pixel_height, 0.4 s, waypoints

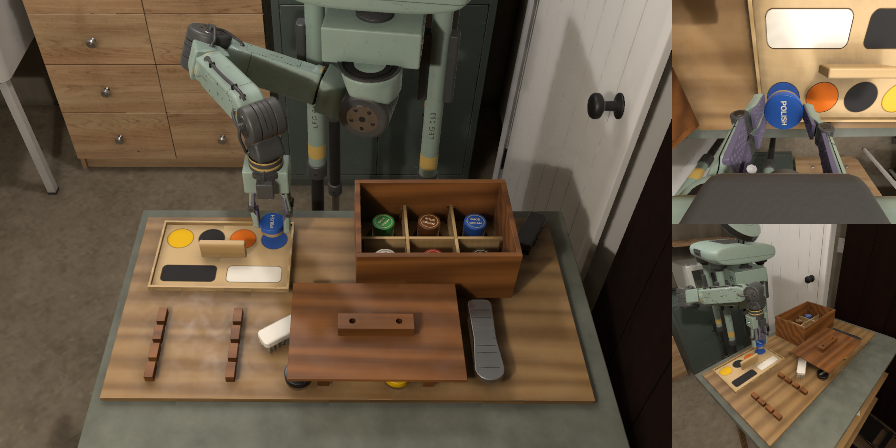R -135 1020 990, 0 100 0, -100 0 3, 47. Base. Camera 1097, -1 72 69, 100 1 0

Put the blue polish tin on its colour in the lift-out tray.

R272229044500500500491
